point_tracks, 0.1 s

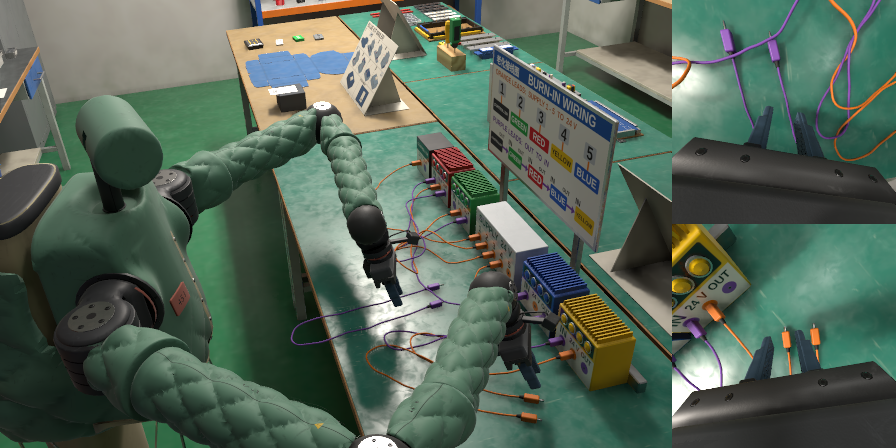R 387 296 1286, 47 80 37, -23 52 -82, 31. L 145 170 1552, 37 81 46, -9 53 -85, 31. Camera 1024, -7 -85 -52
0: (509.7, 329.1, 1.241)
1: (532.5, 365.2, 1.307)
2: (532.8, 383.6, 1.265)
10: (379.2, 255.1, 1.497)
11: (396.0, 301.7, 1.531)
12: (396.3, 288.3, 1.574)

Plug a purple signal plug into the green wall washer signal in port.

0: (509.7, 329.2, 1.241)
1: (532.5, 365.3, 1.307)
2: (532.8, 383.7, 1.265)
10: (387.2, 249.3, 1.514)
11: (403.1, 296.9, 1.542)
12: (406.9, 284.0, 1.583)
